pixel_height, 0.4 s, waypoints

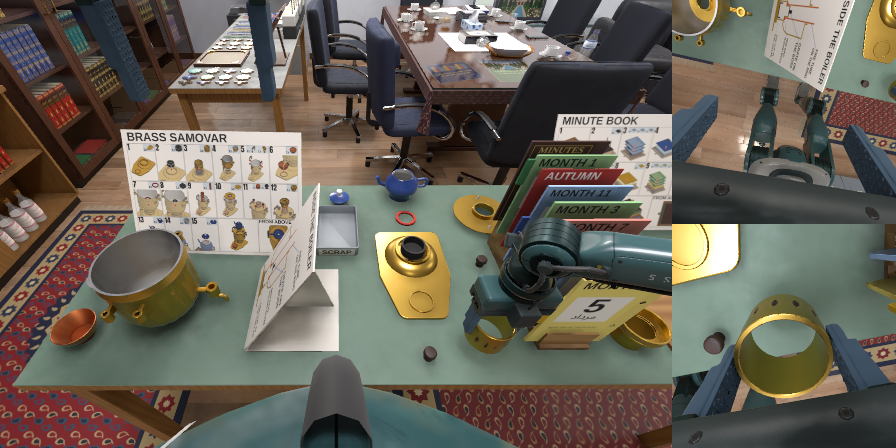R 276 506 257, 1 100 0, 100 -1 1, 72. L -123 106 288, 0 100 0, 100 0 0, 110. Base. Head 0 45. Camera 607, 0 70 71, 100 0 0

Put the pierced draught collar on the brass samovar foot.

R440255108499529500490 L201084501 B500500500
